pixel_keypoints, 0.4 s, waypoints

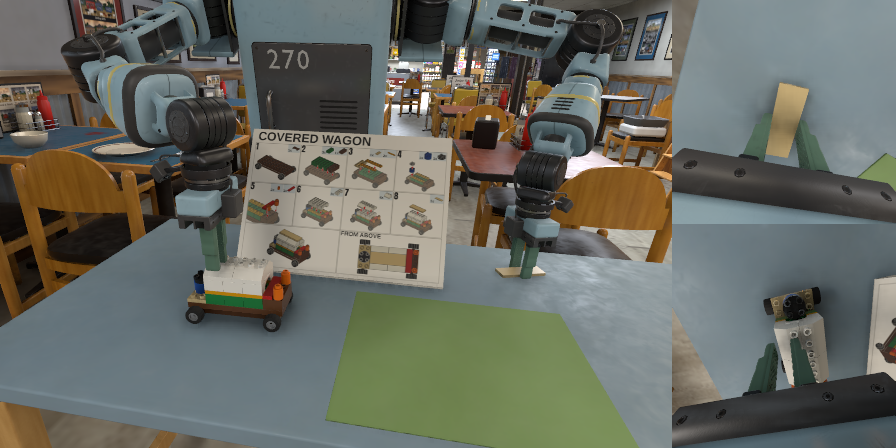R -188 55 627, -2 92 39, 13 -38 92, 18. L 386 92 836, -2 93 37, 14 37 -92, 31. Base. Camera 401, 2 -93 -37

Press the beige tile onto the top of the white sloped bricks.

R366428493365553473382528506 L690465461683556468673543457 B500500500
